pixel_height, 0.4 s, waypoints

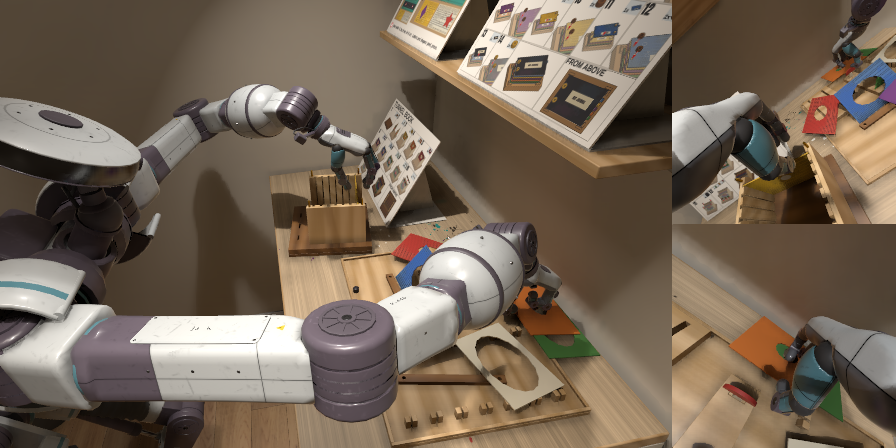R 393 730 730, -9 100 0, 97 9 24, 21, tips 25 29 133, 25 87 136, 9 54 82. L 29 548 1052, 12 99 3, -99 12 -4, 30, tips 21 -33 153, 30 -83 155, 6 -83 155. Base. Camera 746, -3 54 84, 100 5 0

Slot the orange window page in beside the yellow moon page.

R525305032500500500486t500504499i501494498m500501497 L363176222487514496500t500500500i500500500m500500500
